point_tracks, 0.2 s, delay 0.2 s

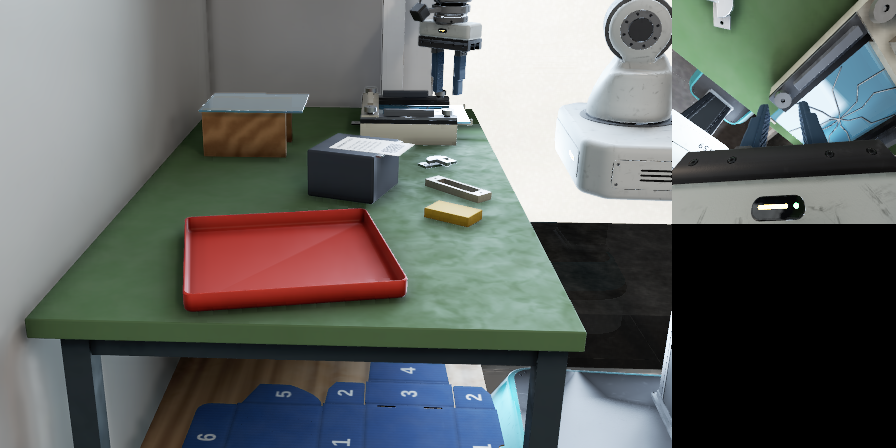R 211 -259 1556, 0 94 35, -74 -23 63, 34. Base. Camera 402, 0 -94 -34
0: (449.6, 21.0, 1.514)
1: (458.6, 87.8, 1.539)
2: (435.0, 84.2, 1.573)
base: (0.000, 0.000, 0.000)

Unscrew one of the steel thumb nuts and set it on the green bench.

0: (449.7, 32.9, 1.522)
1: (450.7, 100.1, 1.538)
2: (443.3, 94.6, 1.589)
